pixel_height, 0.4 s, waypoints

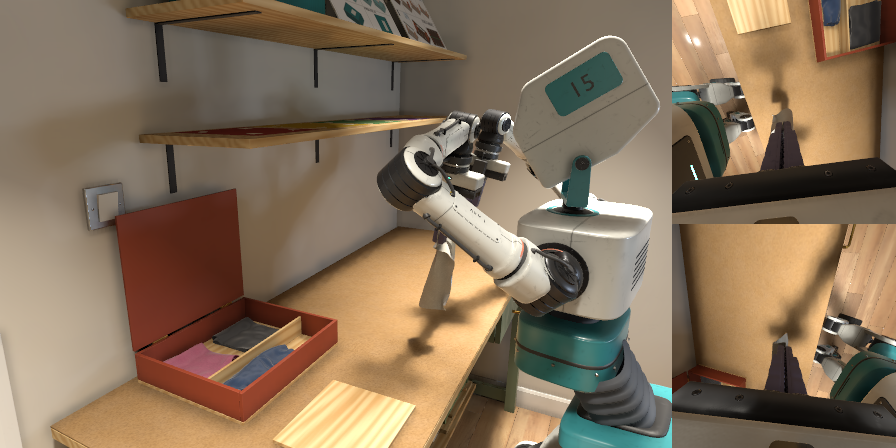R 359 309 1289, -22 98 2, 85 20 -49, 2. L 240 309 1082, -10 98 16, -80 -18 57, 3. Base. Camera 596, 0 25 97, 100 1 0

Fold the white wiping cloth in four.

R467215288500500500502 L438236288495528495502 B500500500
